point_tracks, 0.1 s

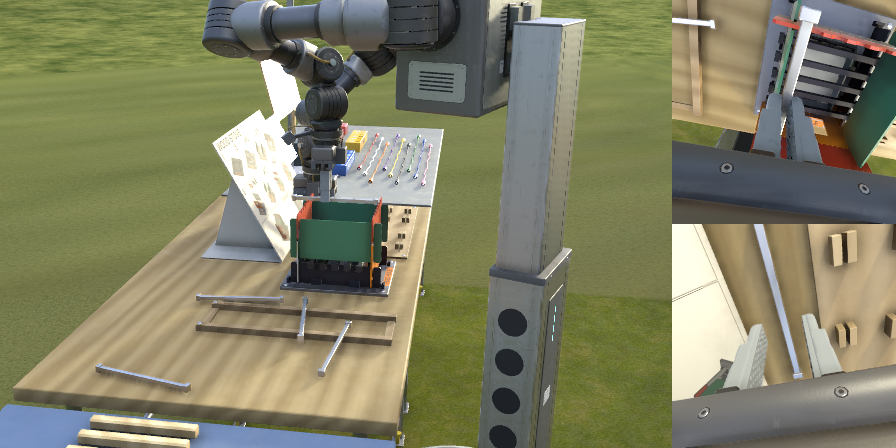R -56 -12 2183, -1 95 30, 99 5 -14, 34. L -23 -64 1817, -1 95 30, 15 -29 94, 7. Base. Camera 708, 1 -95 -31
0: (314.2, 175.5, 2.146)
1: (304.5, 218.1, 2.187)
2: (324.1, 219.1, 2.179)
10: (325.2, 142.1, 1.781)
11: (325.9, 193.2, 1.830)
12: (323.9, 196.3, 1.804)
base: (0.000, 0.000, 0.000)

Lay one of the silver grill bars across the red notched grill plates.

0: (314.2, 175.4, 2.147)
1: (304.5, 218.1, 2.187)
2: (324.1, 219.1, 2.179)
10: (326.8, 137.6, 1.833)
11: (327.2, 187.6, 1.879)
12: (325.8, 189.9, 1.860)
